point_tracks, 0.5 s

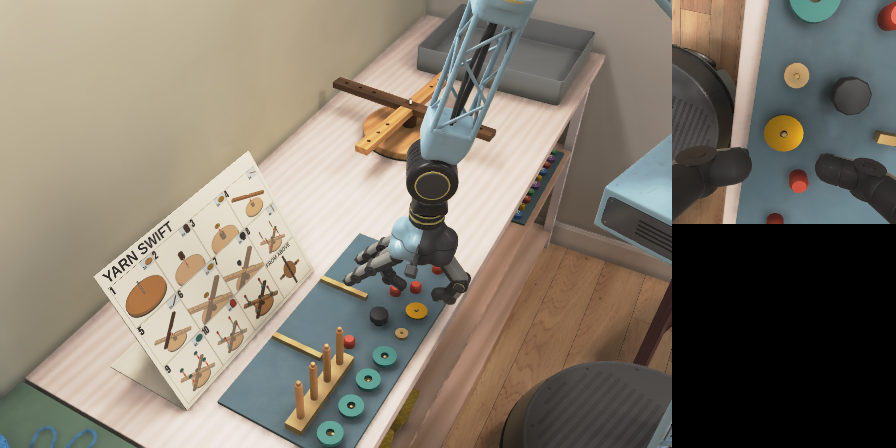R 151 125 1289, 0 76 65, -93 -25 29, 46, tips 0 -36 158, 30 125 157, 0 34 160, -30 125 157. Base. Camera 1006, -1 -76 -65
0: (422.7, 242.8, 1.210)
1: (435.0, 296.1, 1.279)
2: (400.2, 286.1, 1.298)
3: (0.000, -0.036, 0.158)
4: (0.030, 0.125, 0.157)
5: (0.000, 0.034, 0.160)
6: (-0.030, 0.125, 0.157)
base: (0.000, 0.000, 0.000)

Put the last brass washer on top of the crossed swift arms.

0: (421.1, 256.3, 1.231)
1: (433.4, 308.2, 1.300)
2: (399.0, 298.1, 1.319)
4: (0.030, 0.125, 0.156)
5: (0.000, 0.035, 0.160)
6: (-0.030, 0.124, 0.156)
